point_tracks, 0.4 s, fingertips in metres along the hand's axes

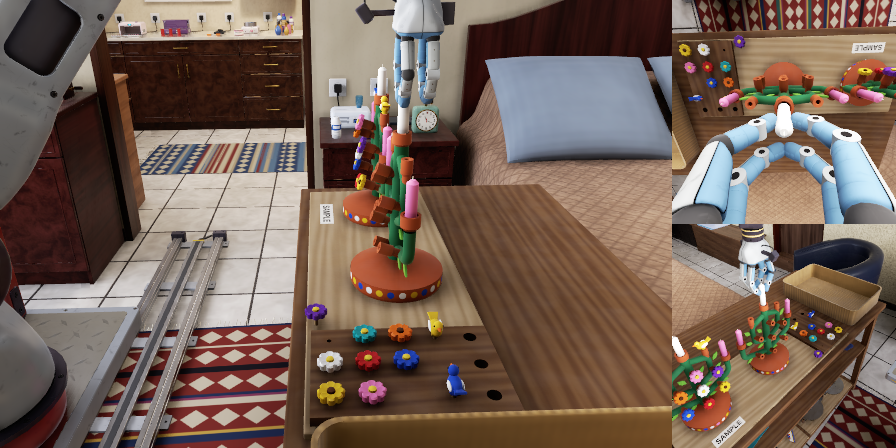R 122 -199 825, 3 90 43, -3 -43 90, 12, tips 18 -13 146, 18 14 146, -18 6 143, -18 -6 143. Base. Camera 512, -1 -91 -42
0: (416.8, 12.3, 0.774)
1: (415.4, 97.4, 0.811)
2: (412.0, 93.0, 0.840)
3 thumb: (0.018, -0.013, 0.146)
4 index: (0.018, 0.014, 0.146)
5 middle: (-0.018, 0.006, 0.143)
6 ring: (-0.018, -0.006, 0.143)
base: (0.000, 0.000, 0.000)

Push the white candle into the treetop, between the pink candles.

0: (415.8, 19.7, 0.778)
1: (414.1, 103.0, 0.821)
2: (412.0, 100.2, 0.839)
3 thumb: (0.018, -0.002, 0.140)
4 index: (0.018, -0.003, 0.138)
5 middle: (-0.018, -0.003, 0.138)
6 ring: (-0.018, 0.003, 0.138)
